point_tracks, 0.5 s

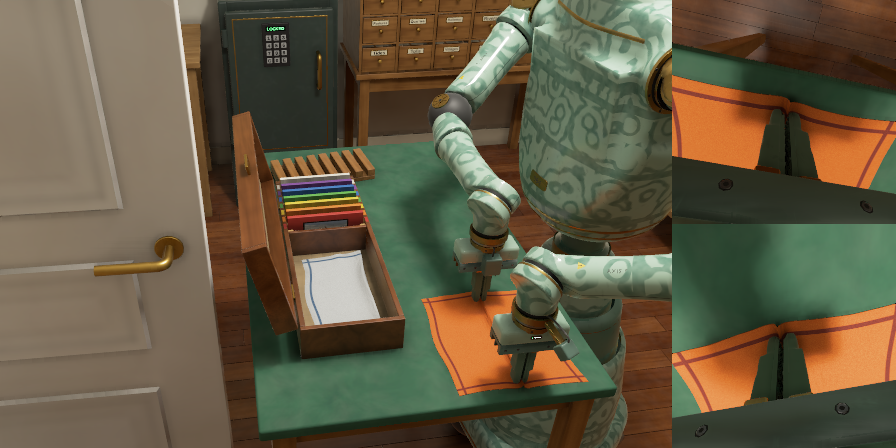R 278 136 1287, 0 84 55, 99 -7 12, 2. L 308 252 1112, -1 83 56, -99 7 -12, 2. Base. Camera 1657, 0 -83 -55
0: (486.2, 242.0, 1.222)
1: (472.7, 293.2, 1.286)
2: (483.7, 292.3, 1.288)
10: (531.0, 319.6, 1.045)
11: (512.2, 373.5, 1.111)
12: (524.9, 372.2, 1.113)
base: (0.000, 0.000, 0.000)

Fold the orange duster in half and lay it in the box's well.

0: (485.7, 240.9, 1.222)
1: (472.6, 291.8, 1.287)
2: (482.5, 291.0, 1.289)
10: (531.6, 319.3, 1.042)
11: (513.7, 373.7, 1.108)
12: (525.1, 372.5, 1.110)
